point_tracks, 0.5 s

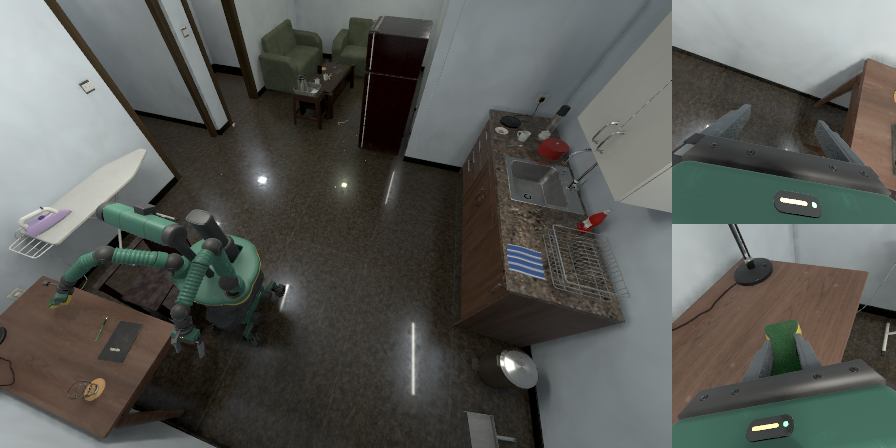R -1698 465 1475, -71 58 40, -33 -77 54, 37. L -702 616 1166, -10 90 43, -98 -16 10, 110. Base. Camera 2339, 0 -57 -82
0: (61.7, 290.1, 1.427)
1: (55.2, 303.8, 1.459)
2: (57.9, 294.9, 1.490)
10: (185.1, 333.3, 1.114)
11: (177.1, 347.9, 1.173)
12: (201.9, 353.6, 1.159)
base: (0.000, 0.000, 0.000)

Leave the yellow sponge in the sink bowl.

0: (65.9, 290.0, 1.360)
1: (61.7, 305.5, 1.396)
2: (63.0, 296.8, 1.424)
10: (185.2, 333.3, 1.114)
11: (177.1, 347.9, 1.173)
12: (201.9, 353.6, 1.159)
